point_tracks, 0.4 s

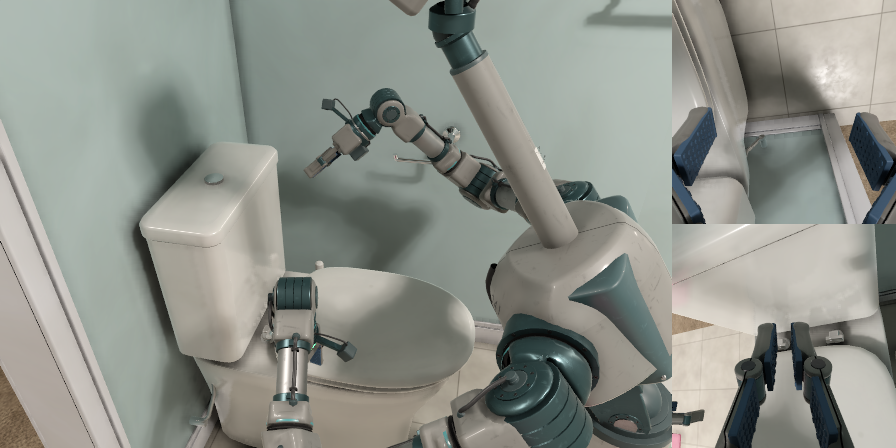R -52 -123 1288, -75 59 29, 25 -14 96, 11. L -61 303 1082, 4 82 57, -41 53 -74, 96. Base. Camera 1411, -3 -82 -57
0: (352.2, 135.4, 1.254)
1: (310.2, 169.4, 1.273)
2: (314.1, 168.7, 1.303)
10: (298.8, 337.2, 1.014)
11: (288.9, 404.9, 1.039)
12: (316.6, 360.2, 1.125)
base: (0.000, 0.000, 0.000)

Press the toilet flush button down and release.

0: (321.5, 122.9, 1.165)
1: (278.4, 157.1, 1.205)
2: (281.0, 154.1, 1.222)
10: (298.9, 337.3, 1.013)
11: (289.1, 405.0, 1.038)
12: (316.7, 360.2, 1.124)
